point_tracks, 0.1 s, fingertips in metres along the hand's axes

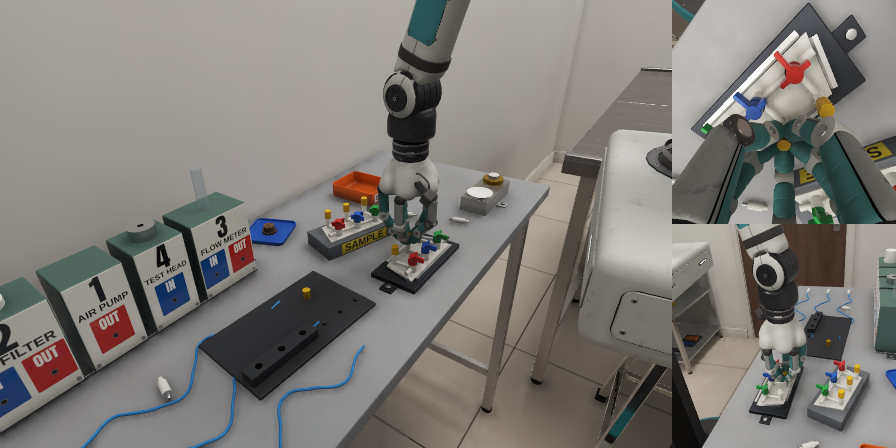R 132 18 772, 6 87 49, -69 -32 65, 8, tips 0 -13 146, 12 -4 147, 7 10 147, -7 10 147, -11 -4 146. Camera 452, -5 -87 -49
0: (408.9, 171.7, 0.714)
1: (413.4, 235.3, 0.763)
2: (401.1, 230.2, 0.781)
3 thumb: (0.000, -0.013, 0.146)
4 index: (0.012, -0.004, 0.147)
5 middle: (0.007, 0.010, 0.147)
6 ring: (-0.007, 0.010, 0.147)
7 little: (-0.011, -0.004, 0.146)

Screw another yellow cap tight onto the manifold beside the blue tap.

0: (409.2, 172.1, 0.714)
1: (409.5, 235.7, 0.764)
2: (404.7, 230.6, 0.781)
3 thumb: (0.000, -0.005, 0.142)
4 index: (0.000, 0.000, 0.140)
5 middle: (-0.001, 0.000, 0.140)
6 ring: (0.000, 0.000, 0.140)
7 little: (0.001, -0.001, 0.140)
